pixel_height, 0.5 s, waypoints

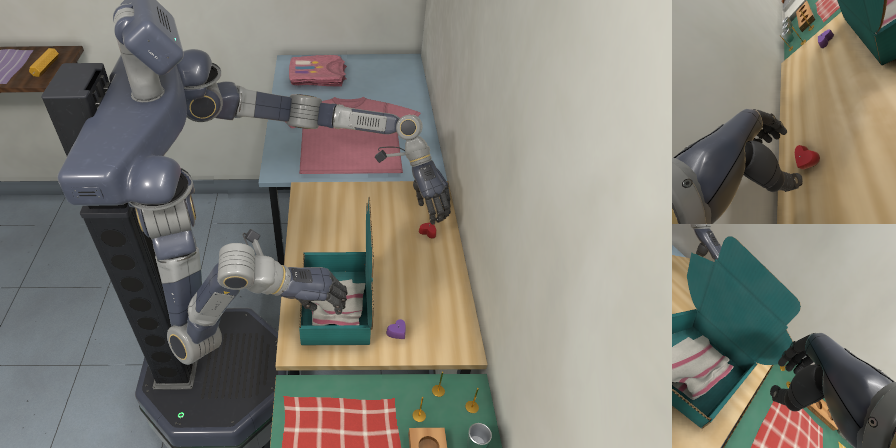R -36 968 746, 25 97 5, 95 -25 20, 32, tips 15 23 124, 21 71 125, 4 70 125, -12 71 121, -28 73 109. L 243 1097 1160, 15 99 -2, -34 7 94, 67, tips 15 -6 125, 21 -87 125, 4 -88 126, -12 -88 121, -27 -87 110. Base. Camera 1178, -1 70 71, 100 1 0

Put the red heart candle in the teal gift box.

R323301210500500500499t500499500i500500500m500501500r500500501l500500500 L426225020500500500499t500500500i500500500m500500500r500500500l499497499 B500500500
